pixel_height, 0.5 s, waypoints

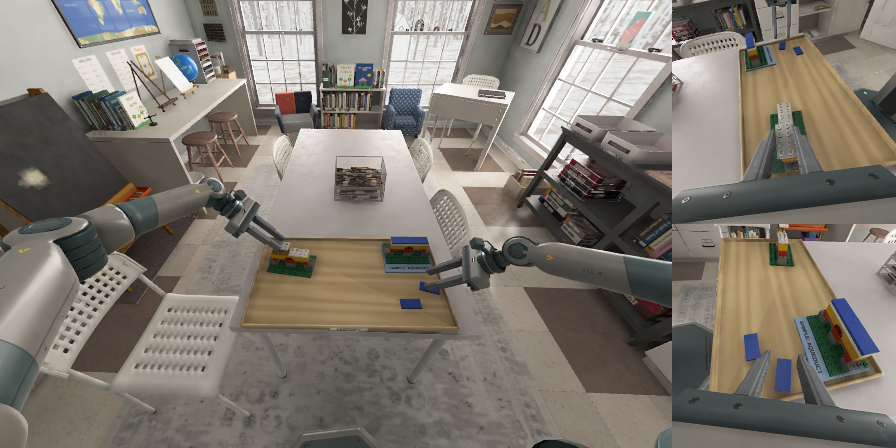R 298 646 437, -60 77 22, 34 0 94, 48. L -193 598 549, 69 72 -10, -15 0 -99, 31. Base. Camera 712, 0 68 73, 100 0 0

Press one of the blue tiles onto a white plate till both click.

R432279059500494501500 L277245101499501500470 B500500500
